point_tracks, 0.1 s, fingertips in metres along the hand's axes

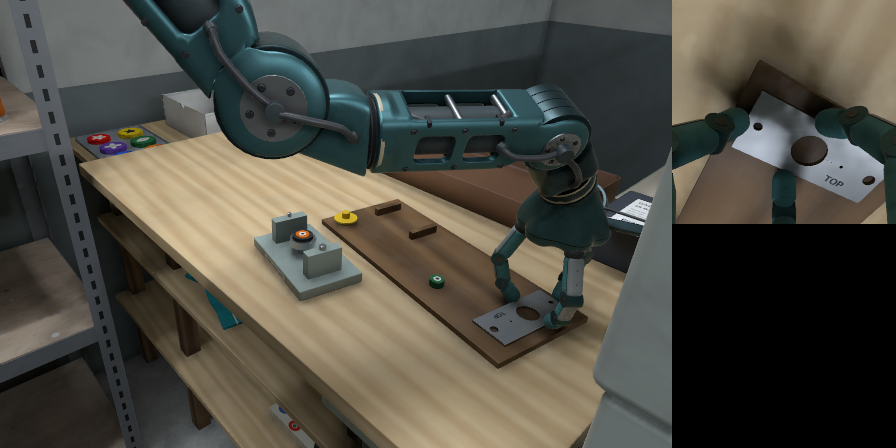R 256 94 637, -2 88 48, -85 24 -47, 52, tips 0 -36 153, 29 17 153, -29 17 152. Base. Camera 407, 2 -88 -48
0: (563.6, 212.7, 0.580)
1: (559.7, 289.7, 0.654)
2: (521.4, 307.5, 0.620)
3 thumb: (0.000, -0.036, 0.153)
4 index: (0.029, 0.017, 0.153)
5 middle: (-0.029, 0.017, 0.152)
base: (0.000, 0.000, 0.000)

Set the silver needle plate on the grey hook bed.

0: (563.3, 213.5, 0.580)
1: (555.2, 292.3, 0.651)
2: (525.5, 306.1, 0.625)
3 thumb: (0.000, -0.031, 0.152)
4 index: (0.024, 0.014, 0.151)
5 middle: (-0.023, 0.013, 0.151)
